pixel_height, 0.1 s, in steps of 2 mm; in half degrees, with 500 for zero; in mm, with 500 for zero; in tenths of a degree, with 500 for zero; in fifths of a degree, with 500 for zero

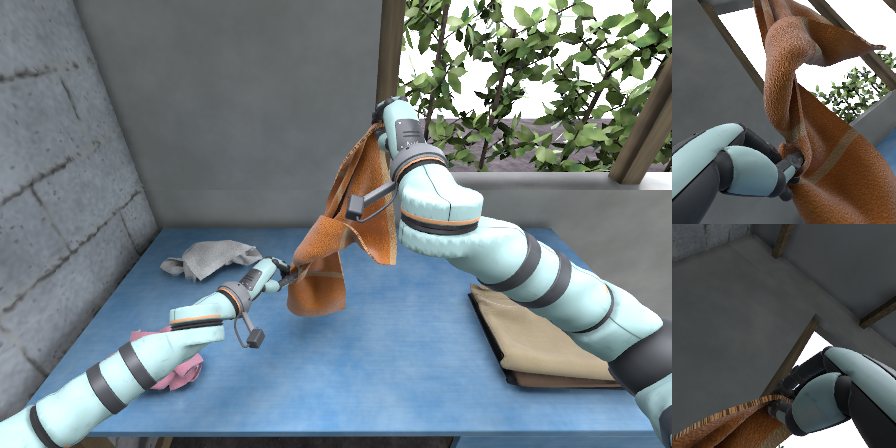R 63 146 470, -18 33 93, 3 -94 34, 0, tips 14 37 102, 18 46 105, 2 47 105. L -96 456 479, 48 68 55, -24 71 -67, 0, tips 32 -50 96, 16 -44 104, 4 -34 99. Base. Head 0 32. Camera 1489, 0 56 83, 100 0 0

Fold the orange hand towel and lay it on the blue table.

R380125673500500501500t505534477i498473485m502488493 L287278515500500501500t489480486i499526484m500501500 E501500
